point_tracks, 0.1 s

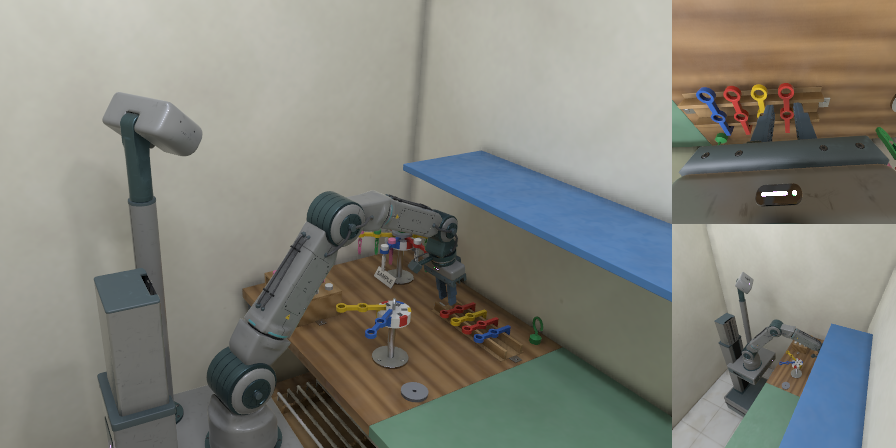R 293 192 1689, 17 84 52, -55 -35 76, 26. Base. Camera 934, 3 -91 -40
0: (442.4, 259.2, 1.627)
1: (452.5, 299.9, 1.672)
2: (440.6, 292.2, 1.707)
base: (0.000, 0.000, 0.000)

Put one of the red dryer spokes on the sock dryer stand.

0: (456.4, 254.0, 1.653)
1: (466.3, 294.3, 1.697)
2: (454.6, 286.8, 1.733)
